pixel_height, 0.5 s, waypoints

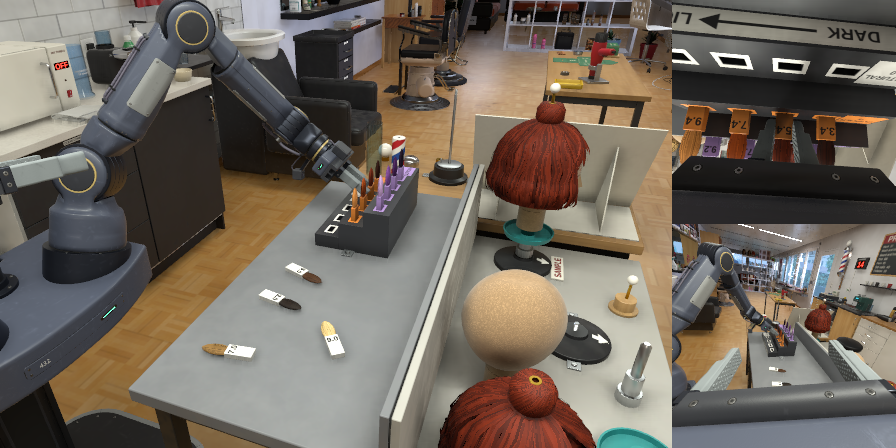R -326 201 525, 62 7 78, 77 -24 -59, 110. L 60 469 1043, 76 58 -29, 36 0 93, 21. Base. Camera 559, -1 48 88, 100 2 0

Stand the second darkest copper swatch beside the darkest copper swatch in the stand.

R049163358500500500500 L364188087500500501521 B500500500
